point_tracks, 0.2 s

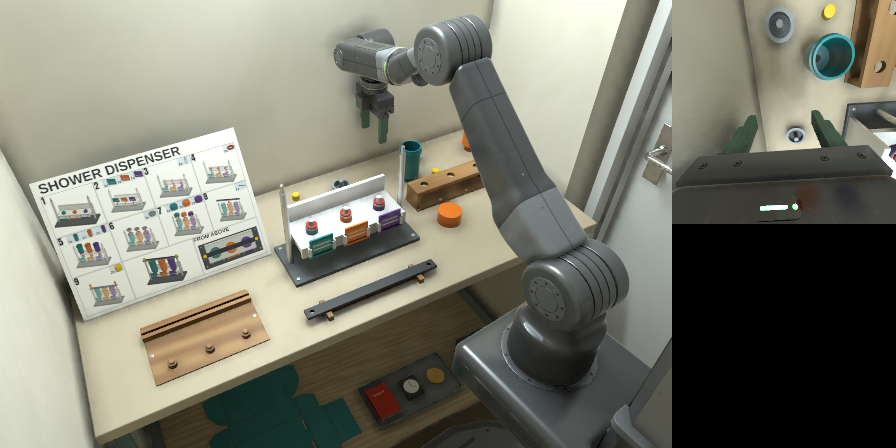R 97 -240 1409, 3 74 67, 47 58 -66, 74. Base. Camera 907, -3 -74 -67
0: (373.3, 87.5, 1.329)
1: (363.4, 121.5, 1.440)
2: (382.1, 138.5, 1.378)
base: (0.000, 0.000, 0.000)

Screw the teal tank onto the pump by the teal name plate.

0: (378.1, 87.0, 1.324)
1: (366.4, 121.6, 1.434)
2: (388.3, 137.6, 1.375)
